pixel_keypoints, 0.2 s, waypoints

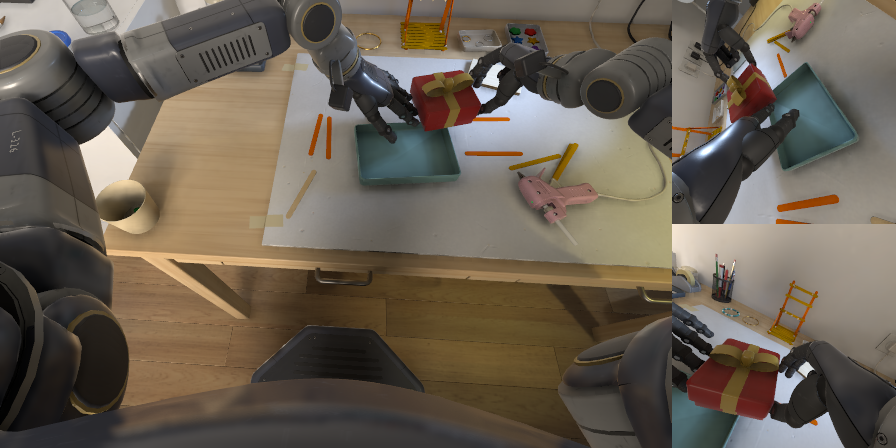R 262 -238 567, -30 19 93, -1 -98 20, 42, tips 15 19 124, 24 76 125, 7 75 125, -10 40 66, -21 39 59. L 44 -184 577, -16 36 92, -97 13 -22, 48, tips 68 -88 87, 34 -145 95, 6 -156 100, -23 -148 93, -49 -124 82. Camera 476, 0 -46 -89

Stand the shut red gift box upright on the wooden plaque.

R707218530650314523645266524t504498500i501499500m500500500r500500500l500500500 L564258527524338524560333523t499501500i501499498m498490482r500500500l500500501
